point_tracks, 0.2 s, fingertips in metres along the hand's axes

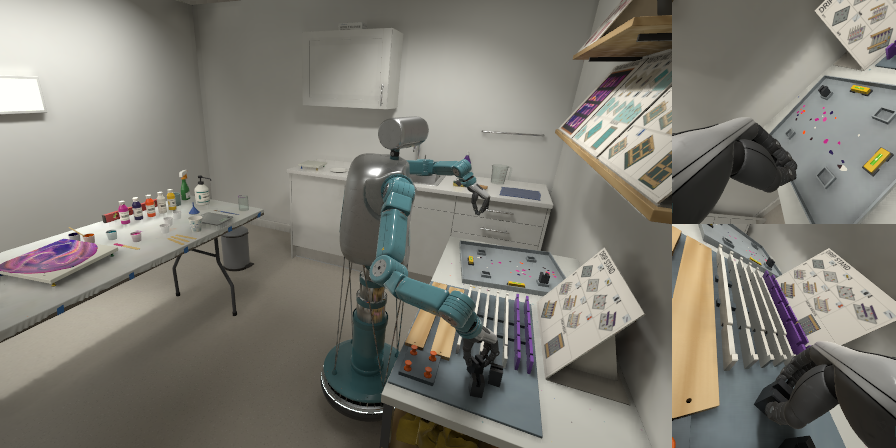R 386 375 972, -2 93 36, 96 -8 27, 27, tips 16 26 124, 21 68 125, 4 67 126. L 672 -56 1669, -3 93 36, -93 -15 34, 0, tips 14 -42 123, 21 -50 125, 4 -49 124. Base. Camera 738, 3 -93 -36
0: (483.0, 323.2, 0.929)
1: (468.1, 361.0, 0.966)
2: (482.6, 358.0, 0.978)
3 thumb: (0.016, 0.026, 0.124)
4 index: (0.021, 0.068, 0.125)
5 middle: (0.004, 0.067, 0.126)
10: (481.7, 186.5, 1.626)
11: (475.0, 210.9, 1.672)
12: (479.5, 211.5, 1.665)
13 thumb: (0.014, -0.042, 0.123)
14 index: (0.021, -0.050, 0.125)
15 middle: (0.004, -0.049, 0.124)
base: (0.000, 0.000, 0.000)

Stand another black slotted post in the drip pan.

0: (483.1, 323.1, 0.929)
1: (470.7, 360.4, 0.968)
2: (480.3, 358.4, 0.976)
3 thumb: (0.016, 0.040, 0.121)
4 index: (0.021, 0.059, 0.123)
5 middle: (0.004, 0.064, 0.124)
10: (481.6, 186.5, 1.626)
11: (475.0, 210.9, 1.672)
12: (479.5, 211.5, 1.665)
13 thumb: (0.016, -0.053, 0.119)
14 index: (0.020, -0.041, 0.121)
15 middle: (0.004, -0.046, 0.123)
